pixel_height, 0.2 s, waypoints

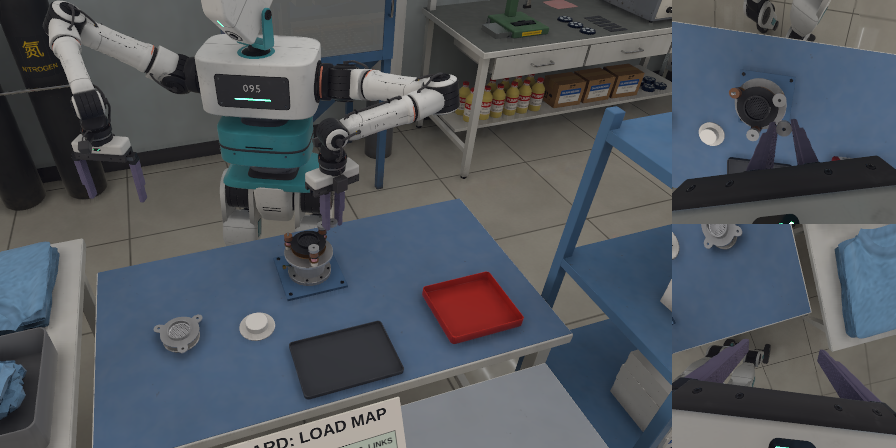R -577 842 1149, 0 100 0, -99 0 12, 128. L -11 886 1088, -1 100 0, 83 1 56, 26. Base. Camera 1068, 0 63 77, 100 0 0

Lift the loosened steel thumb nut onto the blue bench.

R116193226500500500500 L351223179500537499474 B500500499
